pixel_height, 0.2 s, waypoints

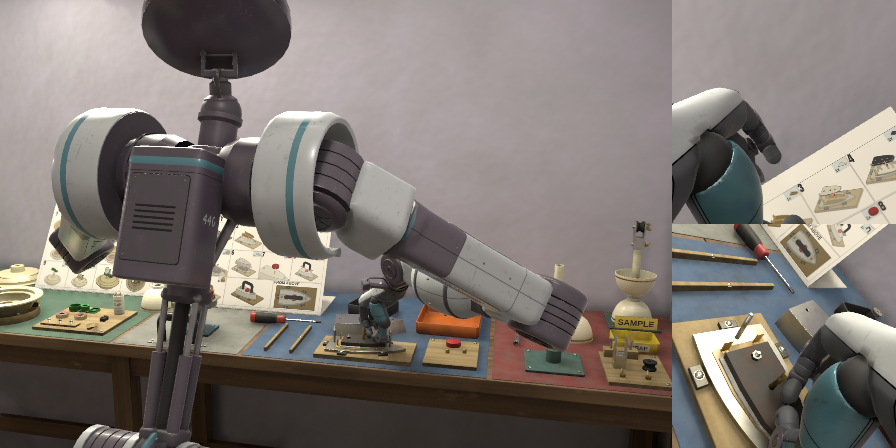R 99 642 1700, 2 100 -1, -39 2 92, 0, tips 24 45 133, 27 71 135, 8 54 93. L -215 335 2043, 9 93 35, -23 36 -90, 39, tips 22 -17 145, 22 -99 147, 9 -54 92. Base. Camera 677, 0 20 98, 100 0 0

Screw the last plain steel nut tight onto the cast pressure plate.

R374338036499475502500t500501500i500497500m500500501 L261197343500500500501t500500501i500501500m500500500 B500500500
